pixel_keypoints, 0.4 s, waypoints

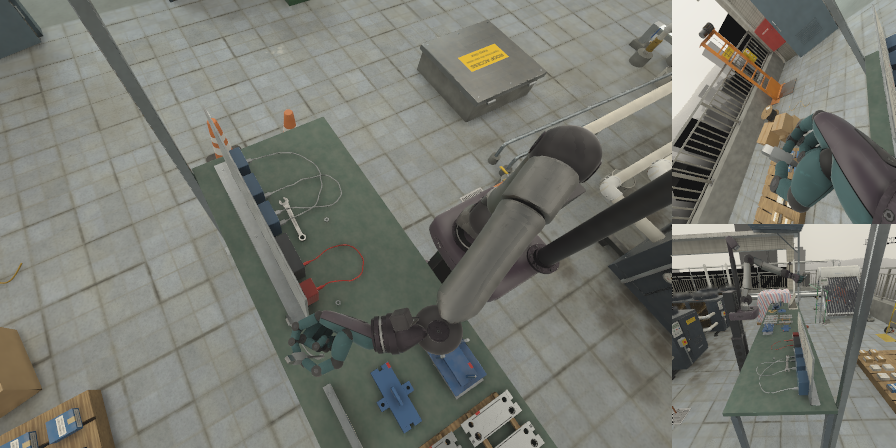R -65 229 557, -75 65 -12, -61 -60 51, 4, tips 19 33 106, 18 59 108, 7 46 62, -10 43 56, -22 42 51. Base. Camera 1227, 5 -43 -90

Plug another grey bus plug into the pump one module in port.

R510617462458700466452685463t501509496i502491496m500499501r500500500l500500500 B500500500
